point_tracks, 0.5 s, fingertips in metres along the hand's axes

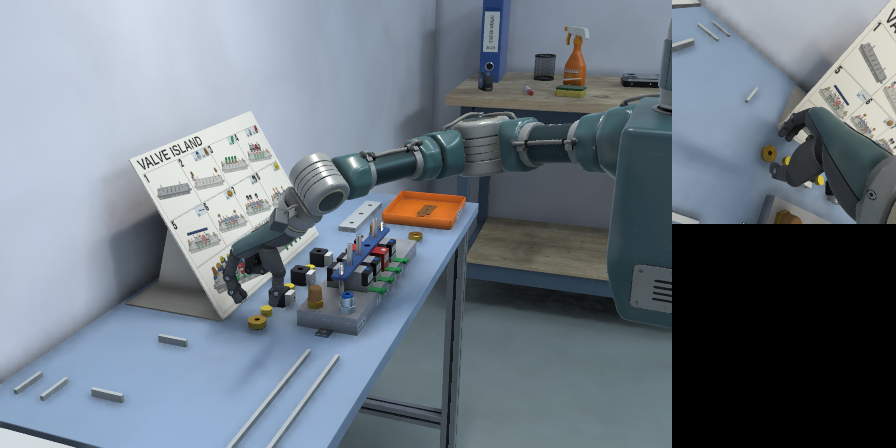R -127 116 1153, 0 94 34, -93 -12 34, 43, tips 15 18 124, 23 76 125, 7 76 125, -10 40 66, -21 39 59. Base. Camera 556, -1 -94 -34
0: (252.4, 225.1, 1.113)
1: (273.2, 298.5, 1.143)
2: (238.2, 292.4, 1.164)
3 thumb: (0.015, 0.018, 0.124)
4 index: (0.023, 0.076, 0.125)
5 middle: (0.007, 0.076, 0.125)
6 ring: (-0.010, 0.040, 0.066)
7 little: (-0.021, 0.039, 0.059)
base: (0.000, 0.000, 0.000)

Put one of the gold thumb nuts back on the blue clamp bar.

0: (253.7, 245.2, 1.123)
1: (271.6, 316.9, 1.155)
2: (241.9, 311.5, 1.173)
3 thumb: (0.015, 0.023, 0.124)
4 index: (0.023, 0.072, 0.125)
5 middle: (0.007, 0.072, 0.125)
6 ring: (-0.010, 0.040, 0.065)
